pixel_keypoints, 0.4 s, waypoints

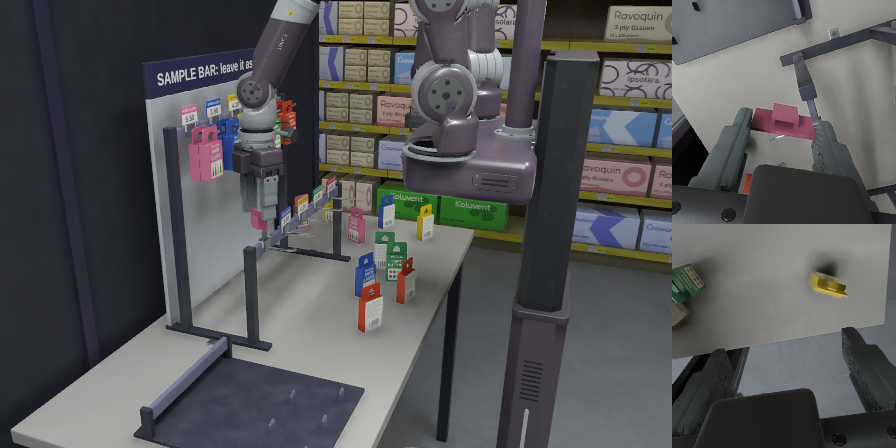R 236 -193 1688, -1 94 35, 36 -32 88, 94. L -146 -28 1146, -2 94 34, -65 -27 71, 53. Base. Camera 1480, 1 -94 -35

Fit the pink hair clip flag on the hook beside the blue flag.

L427381545430462547425477543
